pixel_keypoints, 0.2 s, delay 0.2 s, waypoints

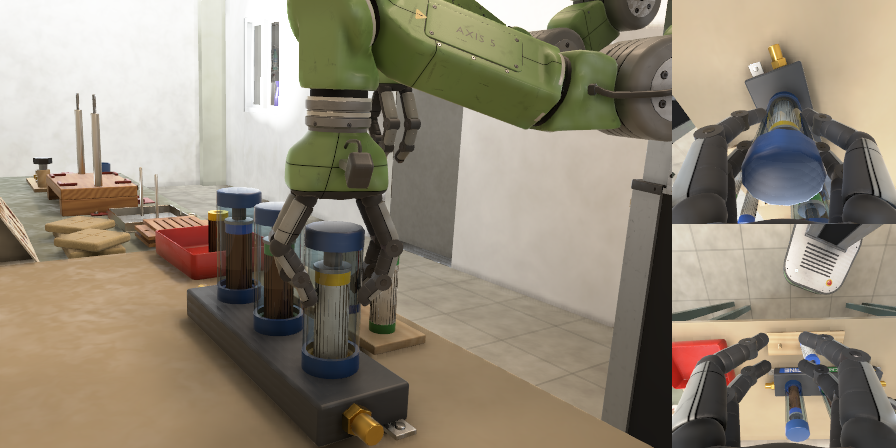R 65 -107 885, -3 98 21, 53 19 -83, 33, tips 18 -24 146, 18 24 146, -18 24 146, -18 -24 147. L -3 60 572, -3 98 21, -98 1 -20, 36, tips 19 26 145, 18 -27 145, -18 -26 145, -18 25 145. Base. Camera 300, 3 -98 -21

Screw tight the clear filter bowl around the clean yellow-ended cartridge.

R546267500531388502554393498t500500500i500500500m500500500r500500500 L500406501474590511517593490t498461479i501554465m502552466r502448466 B500500500
